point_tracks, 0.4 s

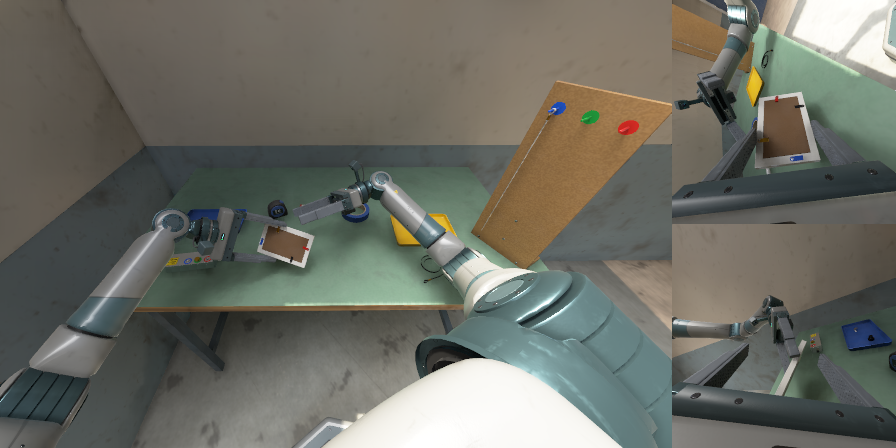R -101 -25 681, -91 36 -20, -28 -18 94, 128. L -175 52 700, 77 18 61, -31 94 13, 99. Camera 1492, 0 -72 -69
0: (337.7, 200.0, 0.705)
1: (303.5, 218.4, 0.611)
2: (296.1, 210.9, 0.751)
10: (232.9, 234.6, 0.627)
11: (269.6, 259.4, 0.708)
12: (281.1, 221.5, 0.693)

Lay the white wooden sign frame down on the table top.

0: (337.8, 200.0, 0.705)
1: (303.5, 218.4, 0.611)
2: (296.2, 210.9, 0.751)
10: (228.1, 236.3, 0.618)
11: (268.9, 248.1, 0.711)
12: (276.7, 221.5, 0.666)
